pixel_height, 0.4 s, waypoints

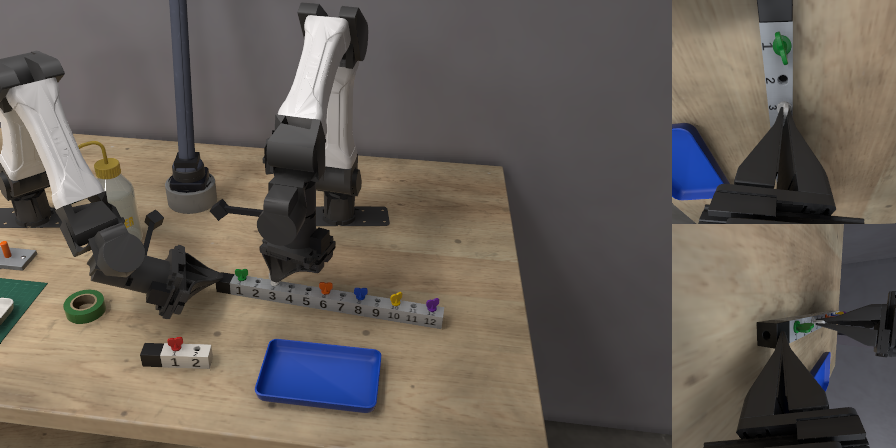R -192 678 830, 87 45 19, 44 -89 9, 0. L -91 666 816, 0 100 0, 44 0 90, 2. Camera 710, 1 57 82, 100 -1 0

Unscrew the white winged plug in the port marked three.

R215274032 L275275043500504500516
